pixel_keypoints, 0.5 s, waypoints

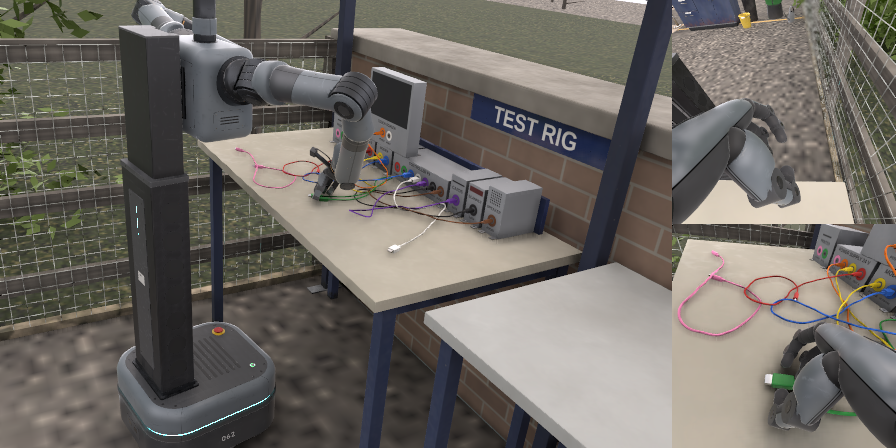R -63 -87 1945, -50 78 39, 17 -35 92, 16, tips 17 24 107, 26 68 109, 6 44 75, -13 40 67. L -471 -423 2270, -31 62 72, 65 -41 64, 18, tips 17 -22 108, 26 -70 109, 6 -44 75, -13 -40 67. Base. Camera 1568, 7 -91 -41

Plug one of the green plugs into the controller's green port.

R501412501481460503483455498t500501500i500500500m500500501r500500500 L376287500376323502366329499t500500500i501500500m500500500r500500500 B500500500
